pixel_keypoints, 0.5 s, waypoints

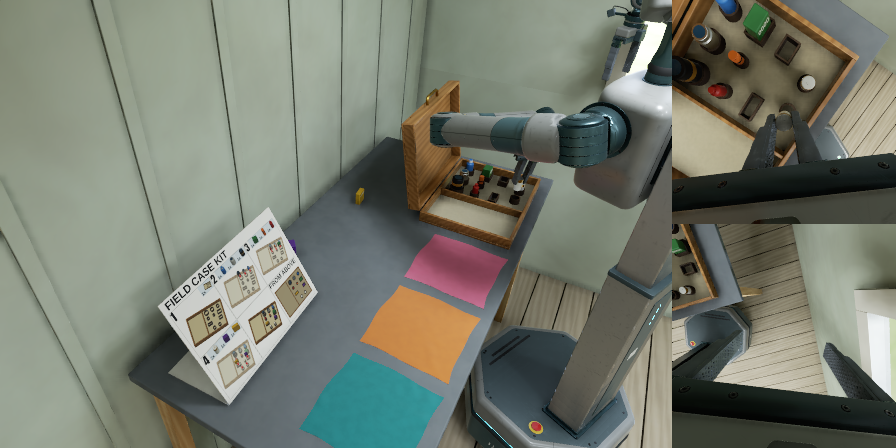R 1028 -554 1792, 0 80 60, 81 -35 47, 128. L 657 -158 1750, -4 65 76, 98 -12 15, 24. Base. Camera 1045, 0 -80 -61

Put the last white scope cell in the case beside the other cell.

R789223500766280500788267500 L694399506686435505677437506 B500500500
